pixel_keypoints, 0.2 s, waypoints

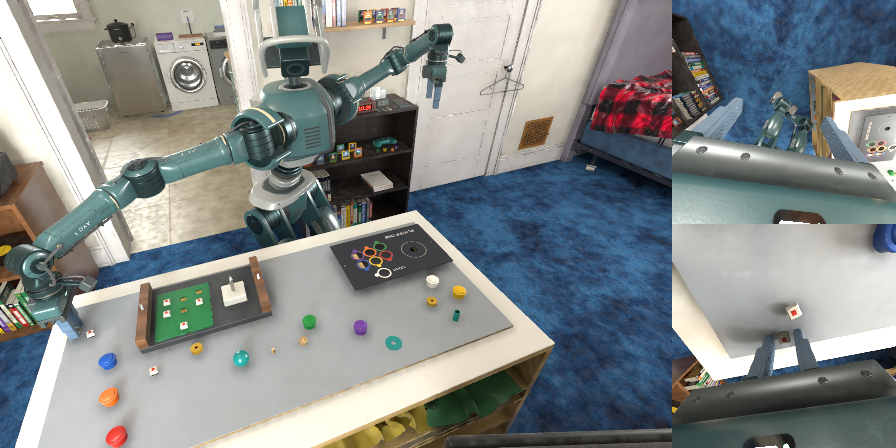R -620 247 855, 2 82 58, 35 54 -77, 27. L 344 -444 1288, 2 81 58, -2 58 -81, 110. Base. Camera 1573, -2 -81 -58

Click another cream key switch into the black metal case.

R216601501 B500500500
